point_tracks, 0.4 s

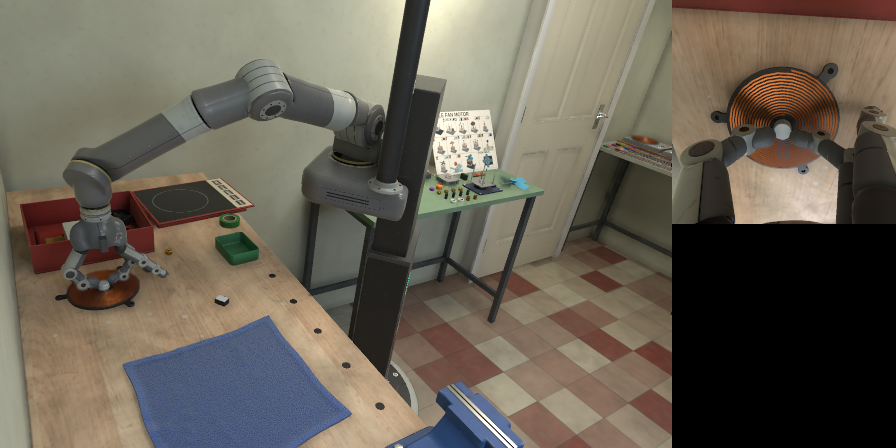R -538 138 1158, -11 88 46, 83 -17 53, 16, tips 0 -22 158, 30 107 171, 0 17 160, -30 126 156. Base. Camera 1615, 12 -88 -46
0: (98.0, 237.5, 1.103)
1: (95.1, 284.3, 1.148)
2: (111.7, 280.7, 1.167)
3: (0.000, -0.022, 0.158)
4: (0.030, 0.107, 0.171)
5: (0.000, 0.017, 0.160)
6: (-0.030, 0.126, 0.156)
base: (0.000, 0.000, 0.000)

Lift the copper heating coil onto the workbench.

0: (97.9, 236.5, 1.103)
1: (98.3, 282.6, 1.152)
2: (108.2, 280.4, 1.163)
3: (0.000, -0.012, 0.152)
4: (0.030, 0.111, 0.168)
5: (0.000, 0.000, 0.150)
